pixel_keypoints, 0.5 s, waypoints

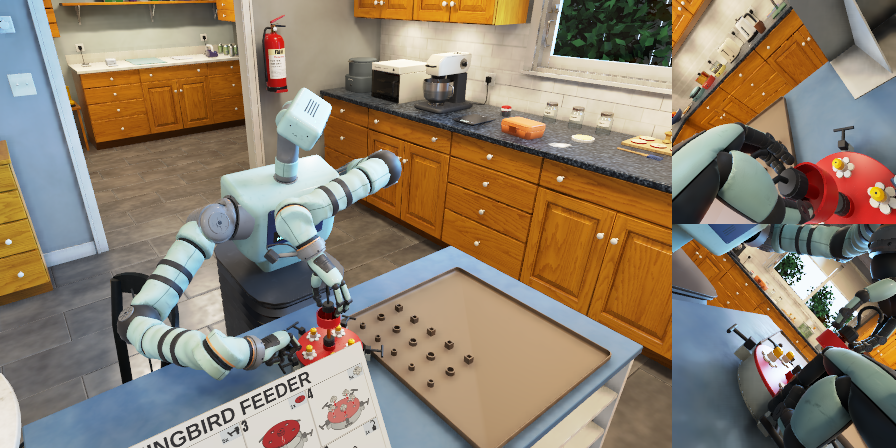R -99 293 1000, 33 68 65, 69 -65 32, 0, tips 18 37 68, 15 40 105, 5 37 63. L -15 176 984, 1 89 45, -83 -25 51, 38, tips 12 -14 105, 20 -65 106, 6 -65 105. Base. Camera 752, -1 -89 -45

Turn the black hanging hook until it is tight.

R430655500450704500457694500t501500500i500500500m500500500 L491549500483615498501627503t500494500i500507500m500505500 B500500501
